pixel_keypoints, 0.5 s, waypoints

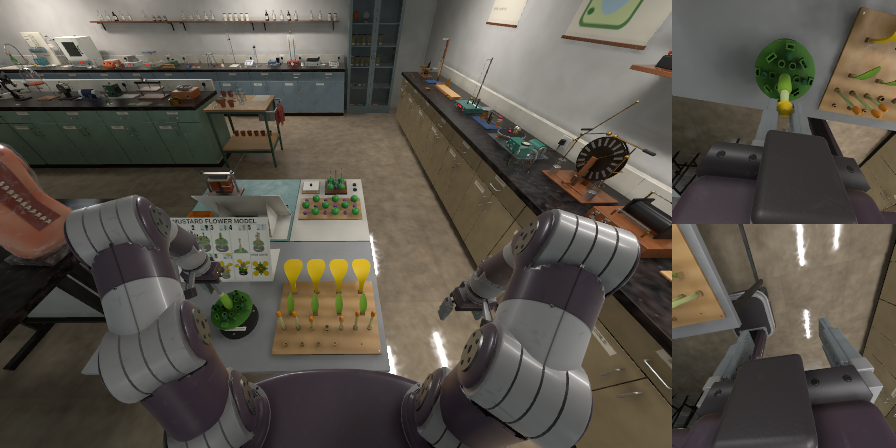R 374 274 680, 0 71 70, 100 0 0, 94. L -390 210 725, 0 71 71, 100 0 1, 21. Base. Camera 901, 0 -71 -70

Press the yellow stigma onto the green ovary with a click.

R637603501602632501639632501 L365564504388596503372596503
